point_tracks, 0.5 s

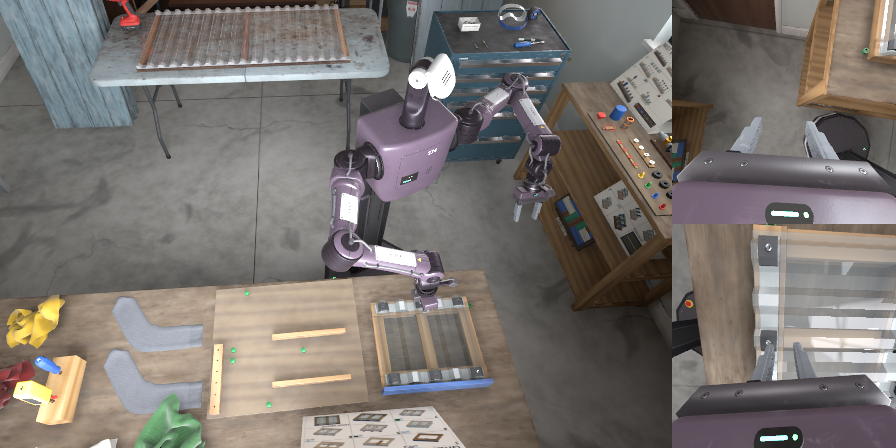R 309 285 1402, 12 59 80, 20 78 -60, 27. L 712 -27 1500, 5 84 55, -99 11 -8, 62. Base. Camera 1404, 2 -58 -82
0: (425.1, 288.8, 1.306)
1: (420.9, 298.4, 1.416)
2: (425.3, 310.3, 1.388)
10: (531.6, 187.5, 1.435)
11: (514.1, 217.0, 1.497)
12: (534.9, 214.6, 1.504)
base: (0.000, 0.000, 0.000)

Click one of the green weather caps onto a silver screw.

0: (392.9, 295.9, 1.288)
1: (387.0, 306.5, 1.397)
2: (392.1, 318.4, 1.369)
10: (531.6, 187.5, 1.435)
11: (514.0, 217.0, 1.497)
12: (534.8, 214.6, 1.504)
